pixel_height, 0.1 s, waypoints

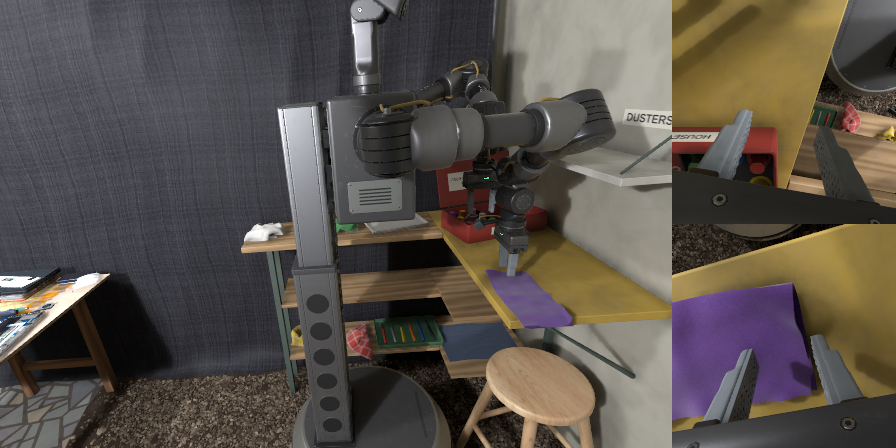R 454 515 893, 0 100 0, 3 0 100, 47. L 432 387 1049, 0 100 0, -100 0 0, 55. Base. Camera 548, -3 36 93, 100 8 0

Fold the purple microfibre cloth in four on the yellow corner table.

R505269022500500500500 L480208161500501500500 B501500500
